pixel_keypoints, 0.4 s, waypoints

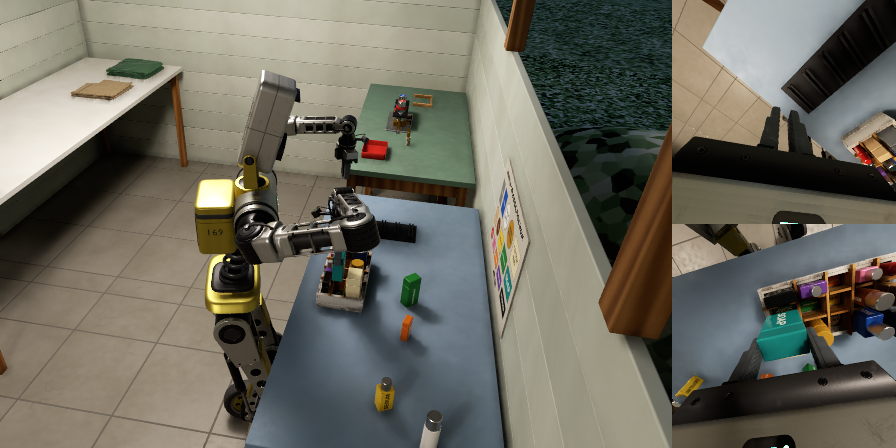R 12 98 1699, -5 84 54, 17 -53 83, 59. L 38 -193 2133, -4 84 54, 36 52 -78, 13. Base. Camera 1189, 5 -84 -54

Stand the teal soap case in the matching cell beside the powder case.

R504525523500580526504561519 L510384500 B500500500
